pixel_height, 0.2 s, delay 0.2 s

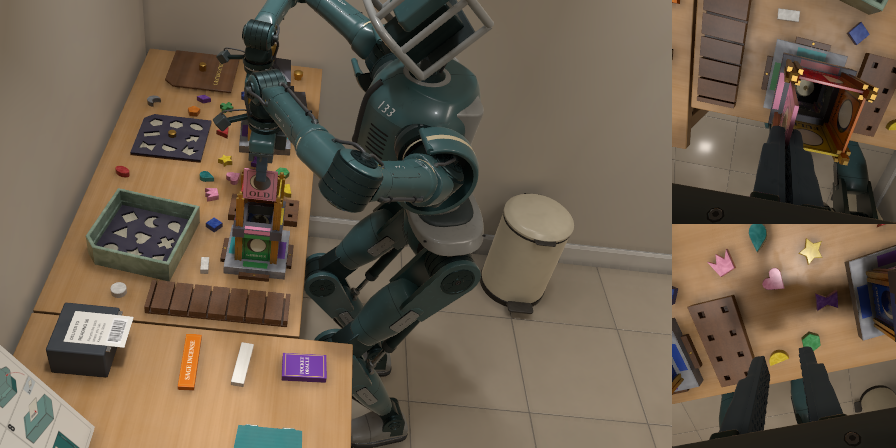R -78 1008 1484, 0 100 1, 3 -1 100, 26. L -43 946 1173, 0 100 0, 3 0 100, 2. Base. Camera 1223, 8 67 74, 99 -12 0

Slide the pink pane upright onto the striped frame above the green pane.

R255112216 L259192226500500500498 B500500500
